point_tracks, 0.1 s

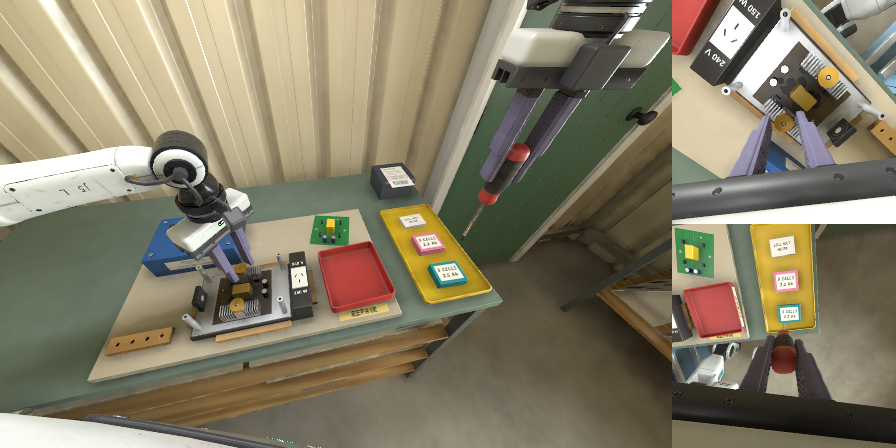R 257 -81 346, 0 71 71, 100 4 -4, 29. L -209 94 487, 0 70 71, -47 63 -62, 37. Base. Head 8 45. Camera 497, 0 -71 -71
0: (555.2, 81.0, 0.262)
1: (485.3, 170.1, 0.348)
2: (517.6, 171.1, 0.345)
10: (218.5, 228.6, 0.402)
11: (229.1, 276.5, 0.470)
12: (248.2, 256.9, 0.505)
base: (0.000, 0.000, 0.000)
head: (0.138, 0.787)

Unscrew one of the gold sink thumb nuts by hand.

0: (555.8, 80.6, 0.261)
1: (495.1, 170.2, 0.346)
2: (508.5, 170.6, 0.346)
10: (218.3, 228.6, 0.402)
11: (225.7, 272.6, 0.476)
12: (251.7, 260.5, 0.498)
